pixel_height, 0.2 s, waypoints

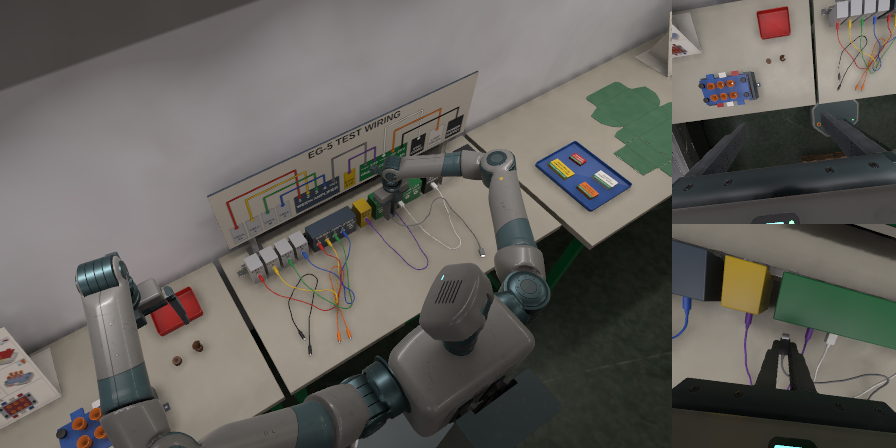R 149 1436 1045, 1 100 -1, 80 0 60, 16. L -439 970 394, 0 100 0, 85 0 53, 128. Base. Camera 1513, -3 82 57, 100 4 0

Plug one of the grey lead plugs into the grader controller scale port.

R386215055501512501484 L154333542 B500500500
